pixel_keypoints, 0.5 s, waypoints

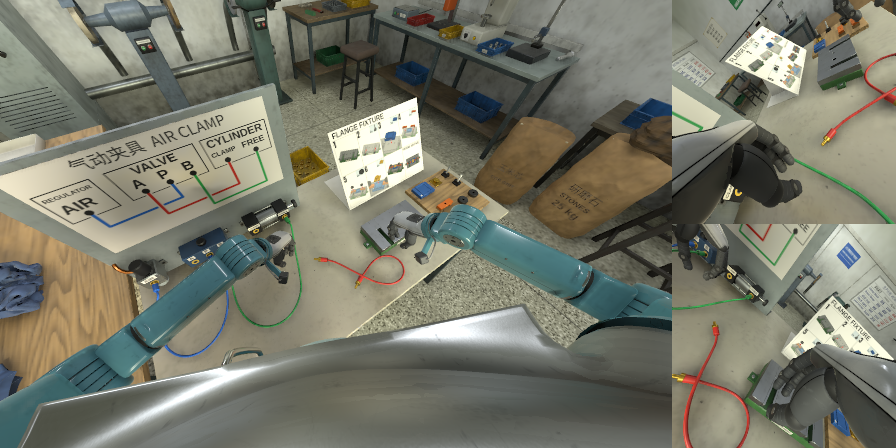R 183 47 648, 1 56 83, -50 -72 49, 20, tips 15 29 124, 24 64 125, 6 65 125. L -148 99 661, 0 58 82, -27 79 -56, 21, tips 15 -29 124, 23 -64 125, 7 -65 125. Base. Camera 715, 0 -56 -83

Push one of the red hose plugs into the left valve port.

R593480491582524496573512488t500500500i500500500m500500500 L489505573487546563492530561t500500500i500500501m500500500
